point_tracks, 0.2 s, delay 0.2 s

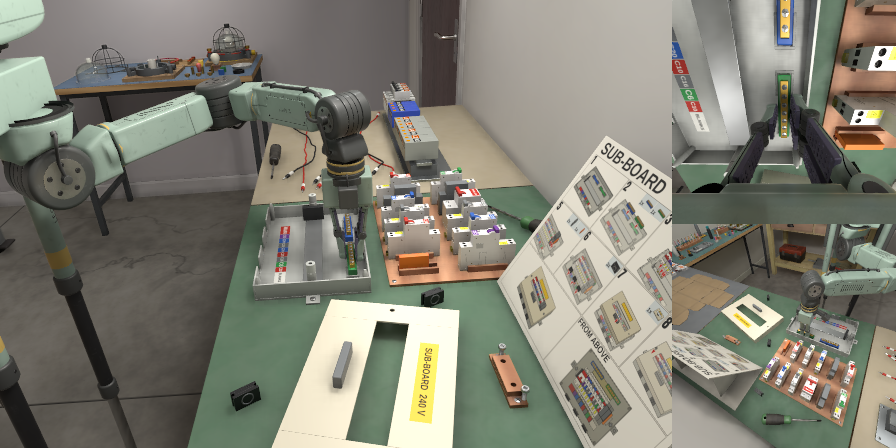R 26 42 965, 6 88 46, 100 -7 0, 17. Base. Camera 527, -6 -88 -47
0: (345.9, 185.7, 0.909)
1: (339.5, 247.1, 0.965)
2: (359.6, 245.6, 0.965)
base: (0.000, 0.000, 0.000)

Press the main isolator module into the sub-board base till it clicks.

0: (345.4, 179.1, 0.903)
1: (338.8, 241.2, 0.959)
2: (359.1, 239.8, 0.959)
